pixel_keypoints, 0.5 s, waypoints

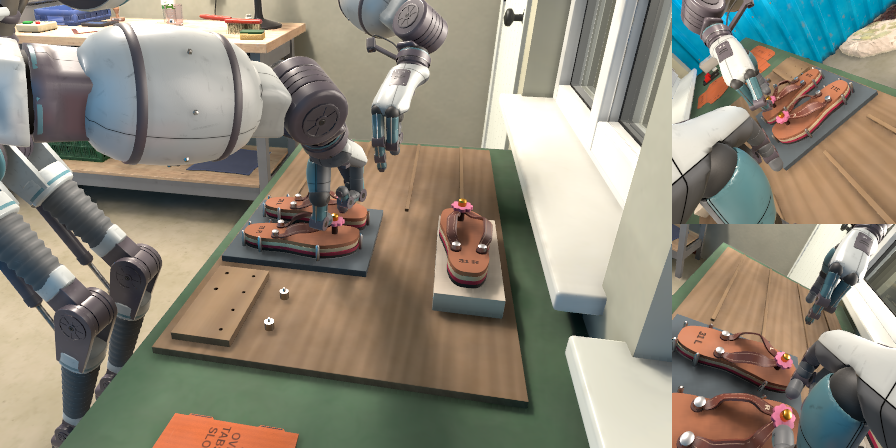R 1 -8 853, -1 88 47, 50 -41 77, 20, tips 24 30 133, 25 86 135, 9 54 93. L 103 -137 1035, 0 89 46, 35 -43 83, 47, tips 21 -12 154, 21 -104 155, 9 -54 93. Base. Camera 464, 0 -88 -47

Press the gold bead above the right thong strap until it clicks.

R500391503494502505504489500t500505500i501495500m500500499 L554302500556385502546403498t500500500i500501500m500500499 B501500500
